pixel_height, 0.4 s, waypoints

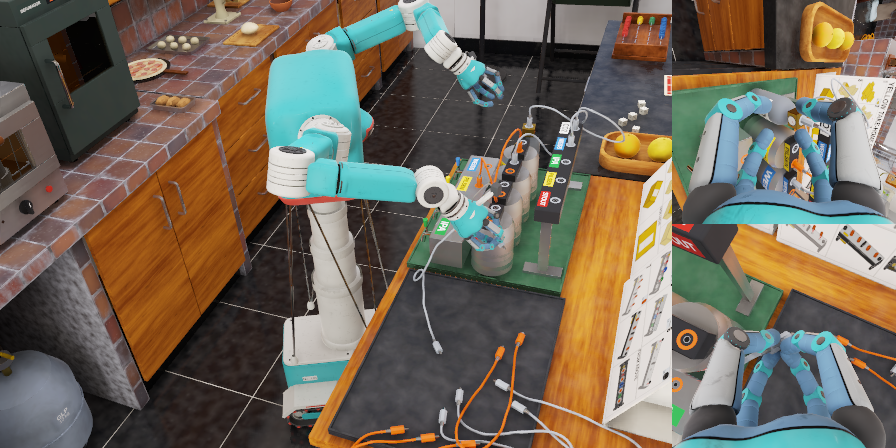R 250 947 1171, 66 75 2, -51 47 -72, 6, tips 0 -14 122, 5 0 116, 0 5 116, -14 0 122. L 357 901 1769, 69 71 -12, 66 -56 49, 36, tips 0 25 123, 25 0 123, 0 -25 123, -25 0 123. Base. Camera 1138, -7 59 80, 99 11 0

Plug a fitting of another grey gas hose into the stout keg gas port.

R500200260539535498494t500523483i480500484m500478482r533498473 L494095238500499500501t500500500i499500500m500500500r500500500 B500500501
